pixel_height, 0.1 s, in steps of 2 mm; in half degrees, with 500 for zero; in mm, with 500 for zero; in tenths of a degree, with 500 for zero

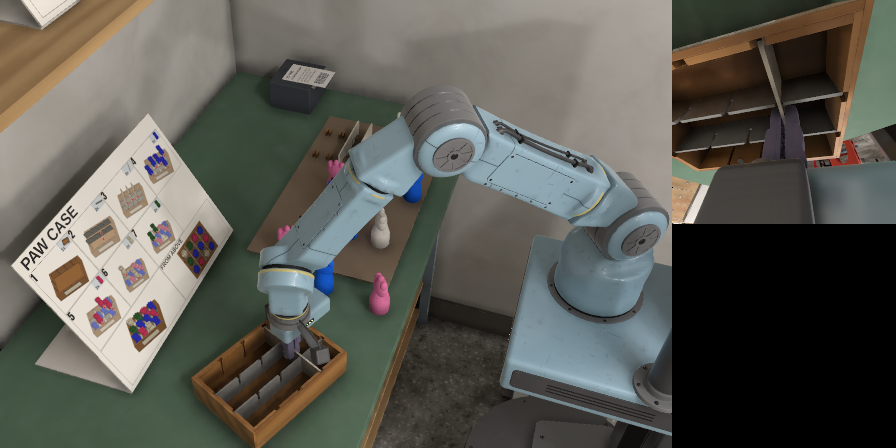R -71 1018 776, 0 100 0, 68 0 73, 2. Base. Camera 1866, 0 68 73, 100 -1 0

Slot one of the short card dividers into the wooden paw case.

R290349424500500500510 B500500500
